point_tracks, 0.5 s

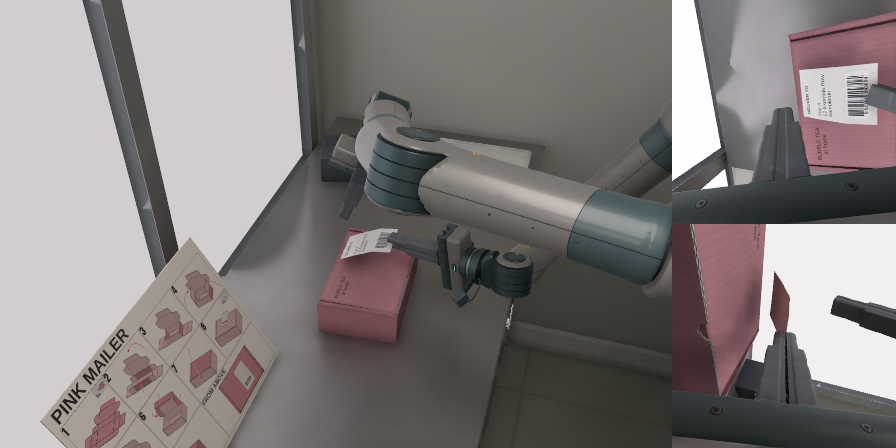R 120 34 1432, -79 -24 57, -18 -80 -58, 0. L 20 -26 1409, -27 63 73, 92 39 0, 0. Base. Camera 1051, -4 -79 -61
0: (445.4, 255.0, 1.364)
1: (394.5, 243.5, 1.438)
2: (393.2, 235.7, 1.426)
10: (362.7, 169.1, 1.322)
11: (349.6, 212.2, 1.409)
12: (340.5, 208.3, 1.409)
base: (0.000, 0.000, 0.000)

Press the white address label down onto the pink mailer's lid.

0: (446.1, 258.2, 1.357)
1: (395.0, 246.3, 1.432)
2: (393.7, 238.6, 1.420)
10: (362.7, 169.6, 1.323)
11: (349.6, 212.7, 1.410)
12: (340.3, 208.7, 1.410)
